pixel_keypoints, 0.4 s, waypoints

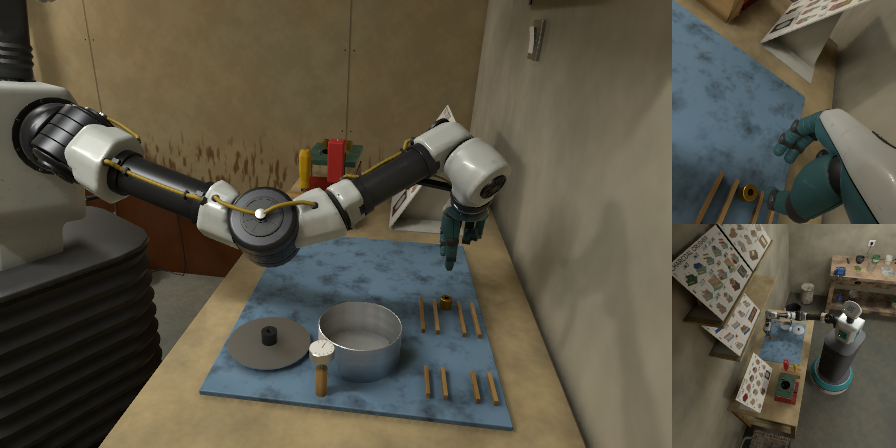R 207 59 864, -3 91 40, 20 -39 90, 34, tips 15 22 125, 24 71 125, 6 71 125, -10 40 66, -21 39 60. Base. Camera 505, 3 -92 -40

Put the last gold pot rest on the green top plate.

R618510518611608520609587513t500500500i500500500m500500500r500500500l500500500 B500500500
